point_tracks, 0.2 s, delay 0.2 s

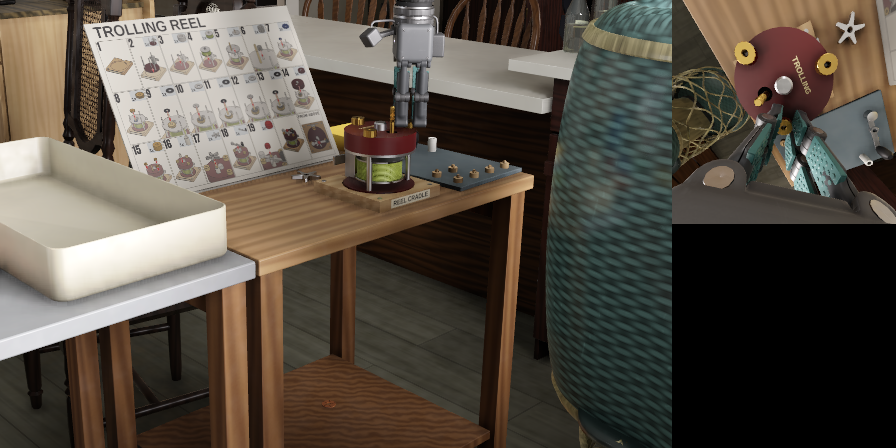R 118 -177 1571, -2 95 32, -4 -32 95, 16. Camera 473, 1 -95 -33
0: (411.6, 38.0, 1.533)
1: (409.7, 115.5, 1.554)
2: (407.3, 110.8, 1.588)

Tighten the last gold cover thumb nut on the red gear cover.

0: (411.9, 38.2, 1.533)
1: (402.8, 114.3, 1.564)
2: (416.0, 112.2, 1.579)
